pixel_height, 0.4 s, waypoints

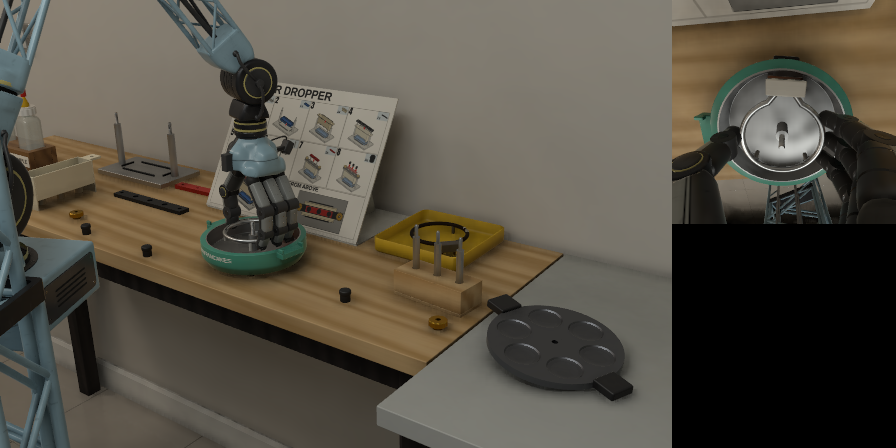R -171 569 1465, -2 100 -3, 70 0 -71, 107, tips 0 -68 177, 30 53 179, 0 62 178, -30 56 179. Camera 636, -1 36 93, 100 3 0

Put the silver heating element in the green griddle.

R254229059500500500485t500529500i499486499m500486500r501485500
